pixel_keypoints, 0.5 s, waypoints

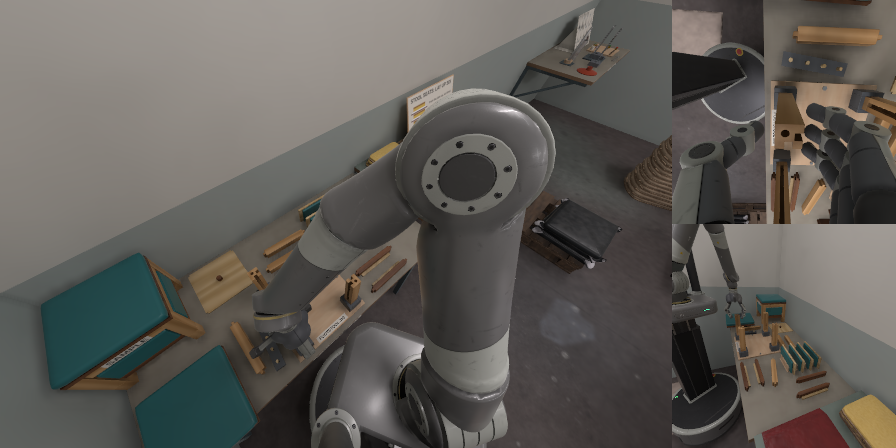R -116 316 676, -1 57 82, -65 -63 43, 54, tips 0 -39 176, 30 37 178, 0 38 178, -30 37 178. Base. Head 19 55. Camera 962, 0 -58 -82

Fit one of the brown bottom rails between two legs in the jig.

R470603463482637469467610466t500500500i500499499m500500500r500500500 B500500500
